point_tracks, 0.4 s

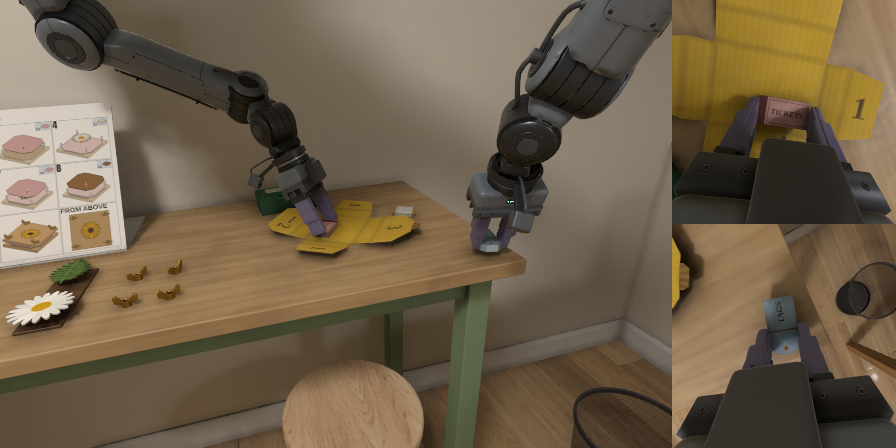R 253 22 633, 6 67 74, 100 -4 -4, 33. L -25 -4 764, 45 87 21, -33 38 -86, 57. Base. Camera 310, -6 -92 -38
0: (508.7, 181.6, 0.544)
1: (472.3, 237.1, 0.634)
2: (505.0, 235.7, 0.632)
10: (294.2, 166.5, 0.738)
11: (315.4, 228.5, 0.731)
12: (329.3, 213.8, 0.797)
base: (0.000, 0.000, 0.000)

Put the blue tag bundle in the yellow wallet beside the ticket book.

0: (486.3, 139.0, 0.558)
1: (444.1, 199.0, 0.640)
2: (466.8, 195.8, 0.654)
10: (294.6, 166.3, 0.739)
11: (316.4, 227.7, 0.734)
12: (329.2, 214.1, 0.795)
